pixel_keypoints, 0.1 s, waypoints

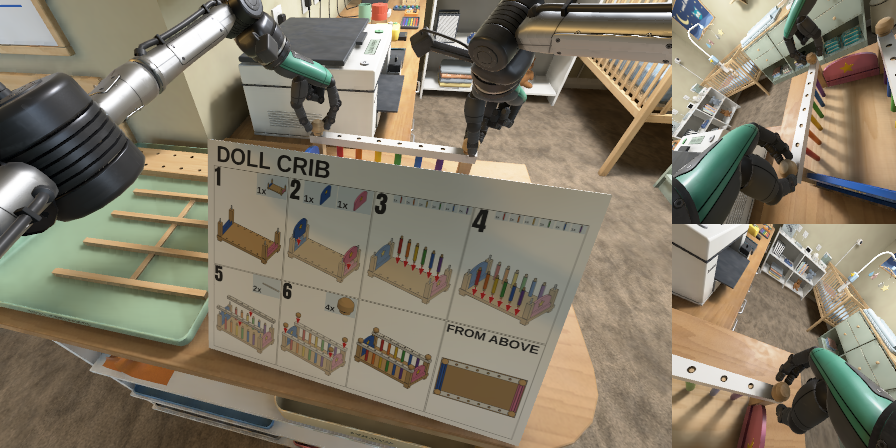R 239 -144 549, 3 71 70, 54 -60 59, 29, tips 6 25 122, 25 67 124, 6 71 125, -10 42 57, -22 41 51. L -36 -199 612, 4 69 72, -93 29 -22, 20, tips 15 -29 124, 24 -63 125, 6 -65 125, -10 -43 56, -22 -42 51. Base. Head 11 34. Camera 454, -4 -70 -71

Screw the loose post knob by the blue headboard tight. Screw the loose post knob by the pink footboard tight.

R657271496640391488630366506t508498502i499504501r500499506l501497505 L475251502475351504486347498t501491498i499504499m501506498r499500500l500500500 B500500500 E497498
